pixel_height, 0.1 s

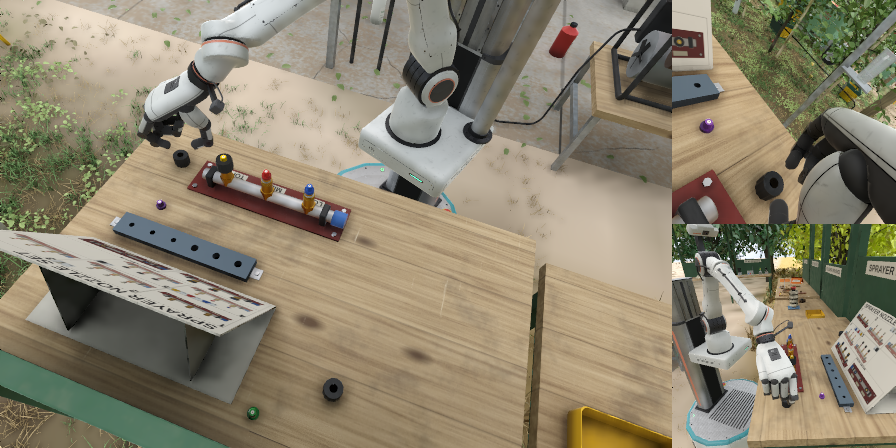R -301 721 672, 0 100 0, -100 0 -8, 27, tips 23 33 155, 24 100 156, 9 62 105, -14 57 94, -30 55 84. Camera 767, 8 83 55, 100 -9 0

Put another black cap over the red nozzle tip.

R181148043500500500501t500500500i500500500m500500500r500501500l500500500
